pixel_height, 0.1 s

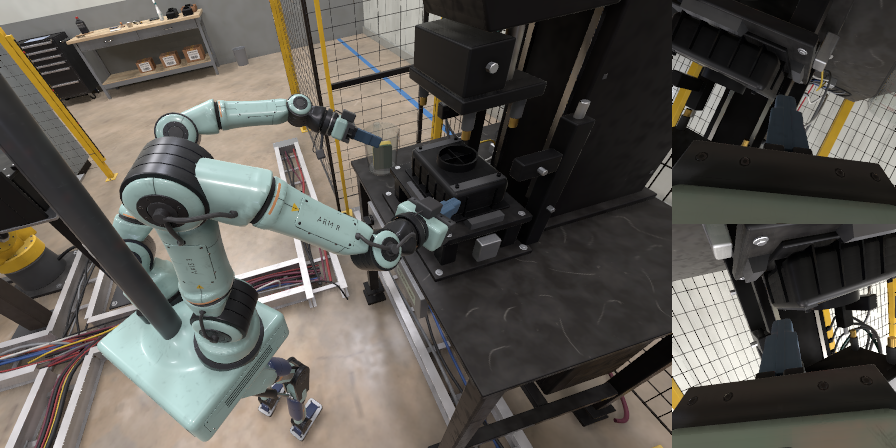R 176 431 467, 74 24 63, -63 -9 77, 0. L 52 433 763, 88 46 -11, -3 29 96, 0. Camera 628, -9 69 72, 99 14 0

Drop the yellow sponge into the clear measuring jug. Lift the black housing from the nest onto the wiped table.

R471207177498505508500 L395145176514503481500
